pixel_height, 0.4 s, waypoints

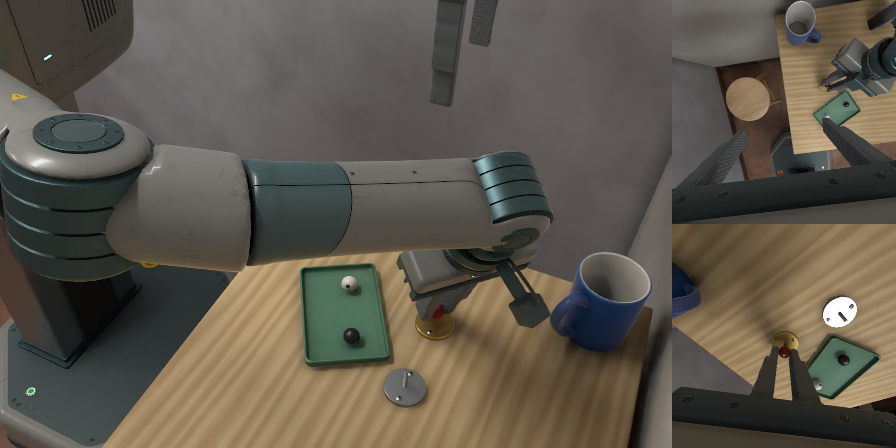R 118 632 512, -9 94 32, -95 2 -33, 19. L 141 397 670, 0 100 0, -43 0 -90, 128. Camera 668, 0 70 72, 100 0 0

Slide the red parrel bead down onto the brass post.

R434309025500500500481 L461061271500500500500
